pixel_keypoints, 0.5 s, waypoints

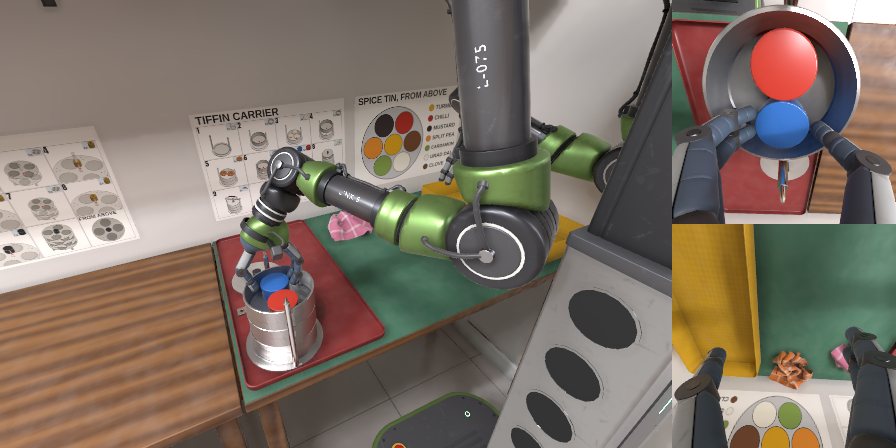R 367 -152 904, -3 77 64, -83 33 -44, 126, tips 0 -75 146, 12 74 147, -12 74 147. L -130 117 649, 4 87 50, -93 22 -30, 60, tips 0 39 145, 12 -38 147, -12 -39 147. Base. Camera 570, -4 -86 -50

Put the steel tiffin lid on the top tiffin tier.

R638361500641411500608430500 L427487474416573471457554481t500500500i500500500m500501500
